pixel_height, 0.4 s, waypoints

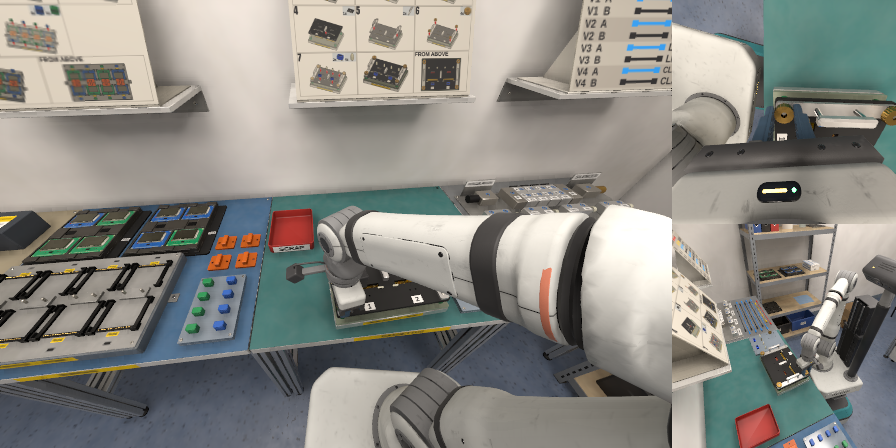R 14 466 239, 0 100 0, -28 0 96, 26. Base. Camera 549, 0 68 73, 100 0 0

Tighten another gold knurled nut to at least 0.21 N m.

R342304082500598500474
